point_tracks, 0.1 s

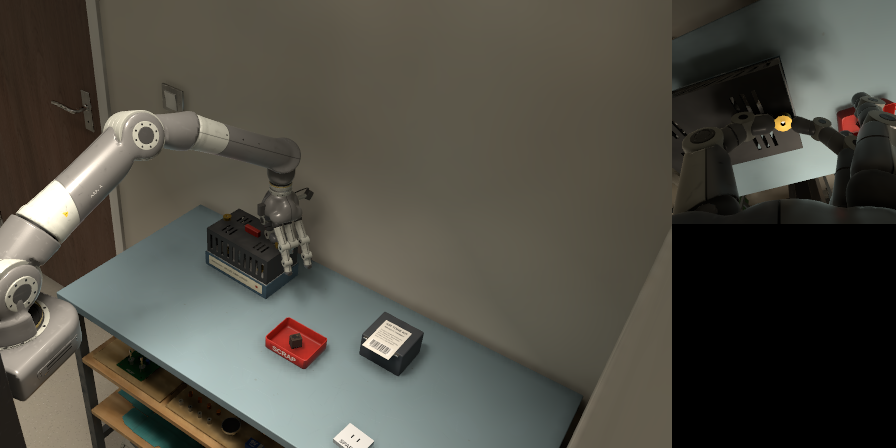R -154 61 1839, -7 83 55, 57 48 -67, 19, tips 0 -24 158, 30 96 176, 0 19 160, -30 96 176. Base. Camera 1272, 9 -81 -58
0: (279.2, 208.2, 1.774)
1: (274.6, 242.0, 1.853)
2: (282.0, 249.3, 1.826)
3: (0.000, -0.024, 0.158)
4: (0.030, 0.096, 0.176)
5: (0.000, 0.019, 0.160)
6: (-0.030, 0.096, 0.176)
base: (0.000, 0.000, 0.000)

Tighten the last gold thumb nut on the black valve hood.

0: (280.2, 208.1, 1.775)
1: (278.0, 243.1, 1.850)
2: (278.4, 248.3, 1.829)
3: (0.000, -0.019, 0.156)
4: (0.030, 0.095, 0.176)
5: (0.000, 0.013, 0.157)
6: (-0.030, 0.094, 0.176)
